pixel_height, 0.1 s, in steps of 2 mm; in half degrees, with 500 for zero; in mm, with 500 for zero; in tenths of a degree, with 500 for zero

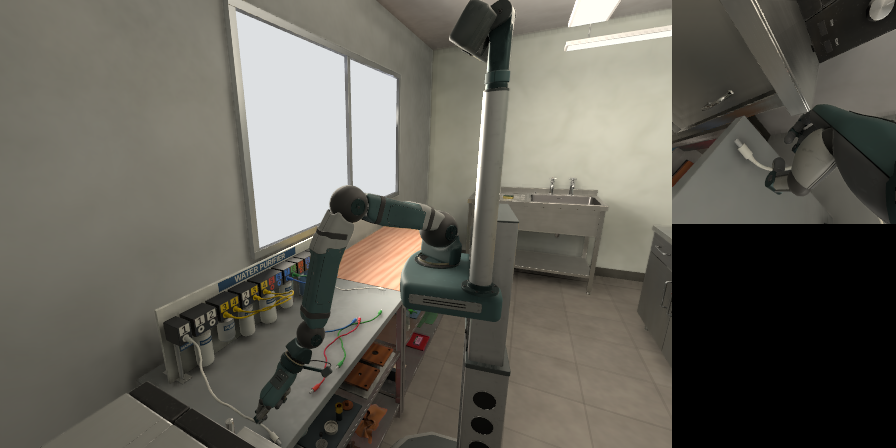R -200 687 688, -28 93 22, -59 1 -81, 16, tips 17 25 106, 17 69 108, 6 43 75. Base. Camera 768, -1 25 97, 100 4 0

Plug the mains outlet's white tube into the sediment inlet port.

R269414038499502499501t500500500i500500500m500500500 B500500500
